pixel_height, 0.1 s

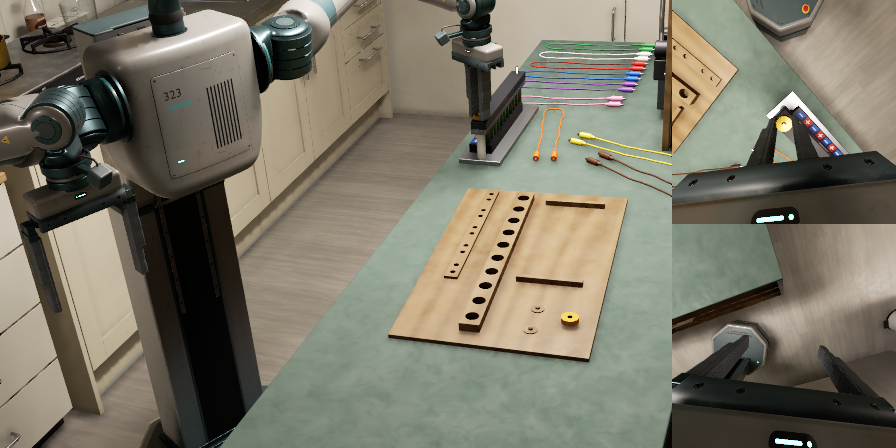R -429 692 1204, 0 100 0, -79 0 -62, 128. L 234 835 2057, 0 100 0, -51 0 86, 27. Base. Camera 960, -5 47 88, 99 11 0

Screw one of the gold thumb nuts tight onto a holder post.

R097282268 L478111125500559500473 B500500500
